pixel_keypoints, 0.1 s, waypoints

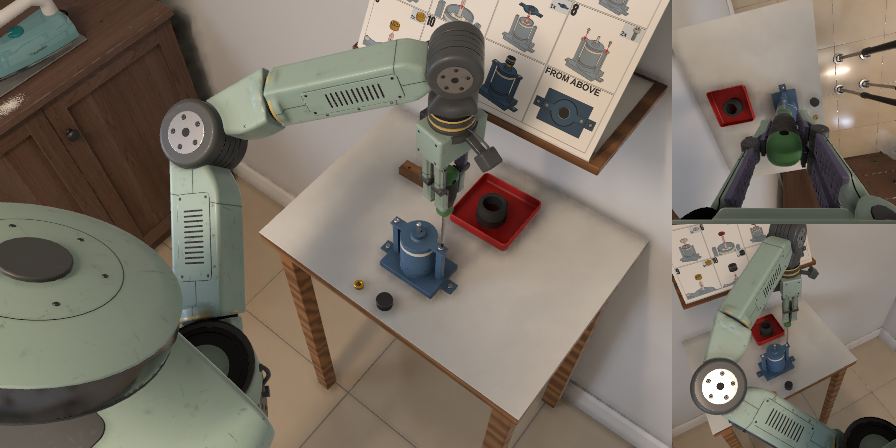R 166 -55 989, 9 58 81, -80 53 -29, 31. Base. Camera 1064, -10 -58 -81

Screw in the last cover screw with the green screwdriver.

R613362499610437498608451501 B499500500
